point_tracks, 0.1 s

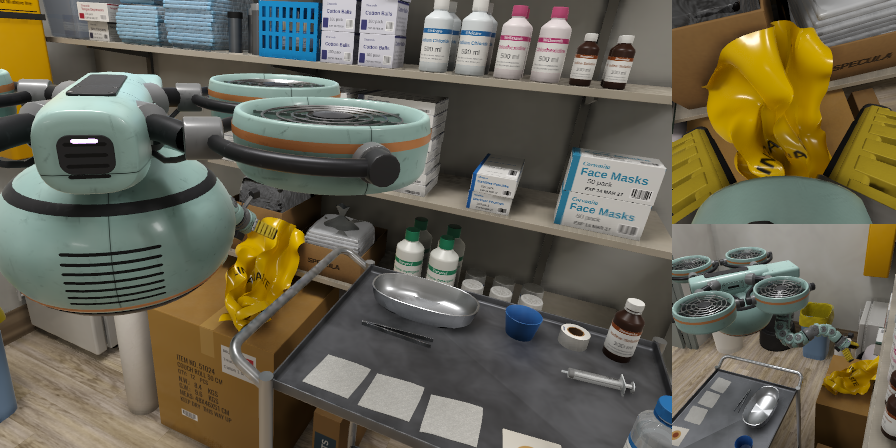R -238 16 1356, 35 31 88, 87 24 -43, 87. Camera 1348, 6 -92 -39
0: (235.3, 215.5, 1.250)
1: (243.2, 224.1, 1.379)
2: (271.1, 232.9, 1.333)

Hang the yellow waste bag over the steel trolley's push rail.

0: (238.8, 216.3, 1.268)
1: (245.9, 224.7, 1.397)
2: (273.7, 233.3, 1.352)
